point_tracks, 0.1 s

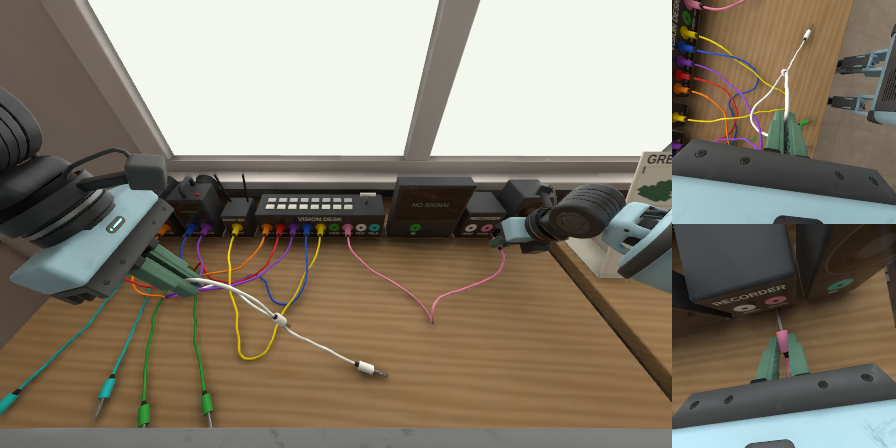R 414 48 574, -1 33 94, 100 1 0, 13. L -188 76 285, 34 65 68, -1 72 -69, 4. Base. Head 0 46. Camera 503, 0 -70 -72
0: (538.8, 227.0, 0.461)
1: (491.9, 242.0, 0.574)
2: (504.9, 242.1, 0.574)
10: (81.3, 220.1, 0.204)
11: (181.7, 291.8, 0.277)
12: (190.4, 274.8, 0.293)
base: (0.000, 0.000, 0.000)
head: (0.000, 0.798)

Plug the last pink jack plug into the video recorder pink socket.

0: (537.7, 226.7, 0.462)
1: (493.6, 241.7, 0.575)
2: (501.5, 241.7, 0.575)
10: (81.0, 220.2, 0.204)
11: (182.3, 290.6, 0.278)
12: (189.6, 276.2, 0.292)
